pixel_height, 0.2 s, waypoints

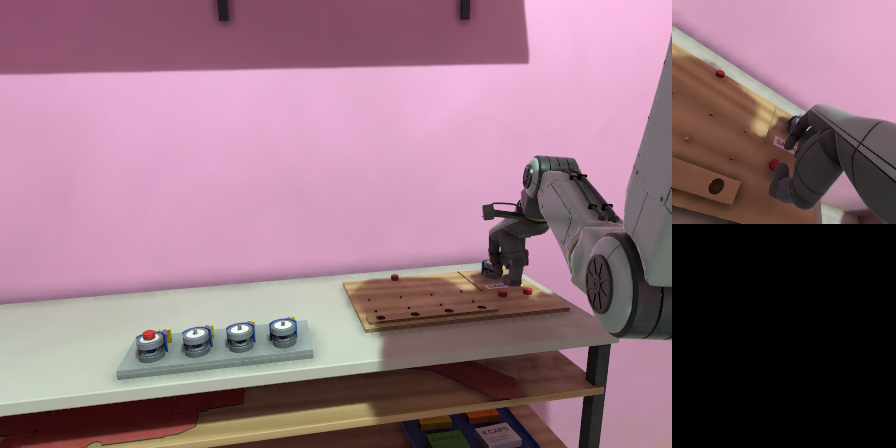R 330 337 866, 0 100 2, 1 -2 100, 13, tips 22 34 128, 23 80 130, 8 52 89, -13 49 79. Base. Camera 378, -1 23 97, 100 4 0

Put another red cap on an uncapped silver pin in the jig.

R503283035500500500501t500500500i500500500m500500500r500500500 B500500500
